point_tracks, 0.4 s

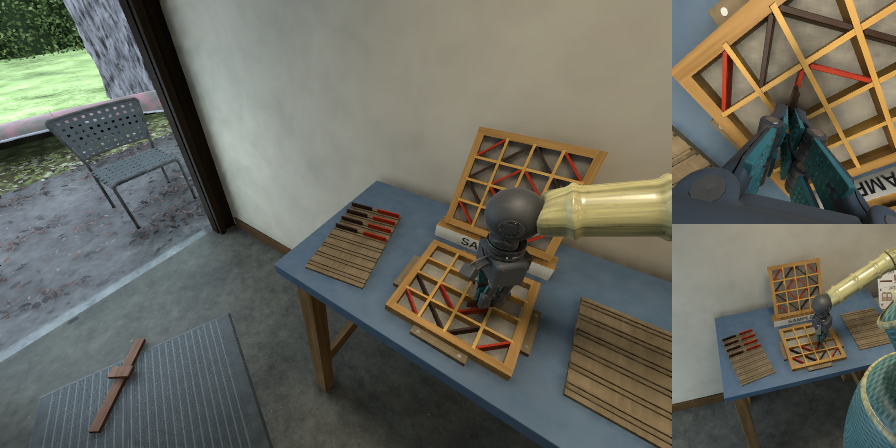R 328 157 629, 16 75 64, -6 -64 76, 5. Base. Camera 608, -4 -77 -64
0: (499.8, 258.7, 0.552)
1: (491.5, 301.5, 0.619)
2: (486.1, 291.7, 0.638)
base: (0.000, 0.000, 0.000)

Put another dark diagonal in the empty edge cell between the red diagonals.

0: (527.7, 275.1, 0.530)
1: (515.0, 316.2, 0.600)
2: (509.5, 307.8, 0.615)
